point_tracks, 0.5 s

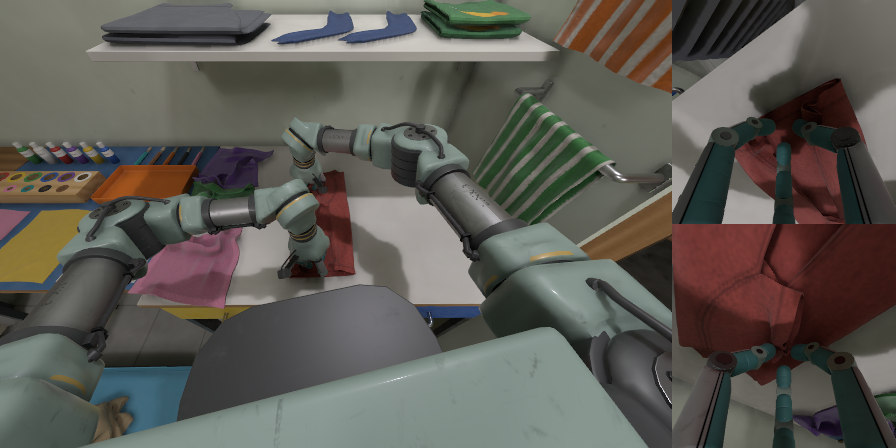R -95 -123 762, -5 35 94, -99 10 -9, 21, tips 0 -20 146, 15 9 146, -16 9 146. L -51 107 598, 12 60 79, -99 9 8, 24, tips 0 20 147, 18 -10 146, -17 -10 146. Base. Head -12 52. Camera 1312, 0 -61 -79
0: (304.3, 165.9, 0.649)
1: (313.2, 186.2, 0.763)
2: (301.0, 187.2, 0.760)
3: (0.000, -0.020, 0.146)
4: (0.015, 0.009, 0.146)
5: (-0.016, 0.009, 0.146)
10: (306.0, 238.4, 0.503)
11: (307.7, 263.7, 0.599)
12: (324.1, 262.5, 0.596)
13: (0.000, 0.020, 0.147)
14: (0.018, -0.010, 0.146)
15: (-0.017, -0.010, 0.146)
base: (0.000, 0.000, 0.000)
head: (-0.210, 0.908)

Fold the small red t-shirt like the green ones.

0: (303.0, 165.6, 0.644)
1: (311.8, 185.8, 0.758)
2: (299.6, 186.7, 0.754)
10: (303.7, 237.2, 0.500)
11: (305.1, 262.8, 0.596)
12: (321.5, 261.7, 0.593)
14: (0.017, -0.010, 0.146)
15: (-0.017, -0.010, 0.147)
head: (-0.209, 0.908)
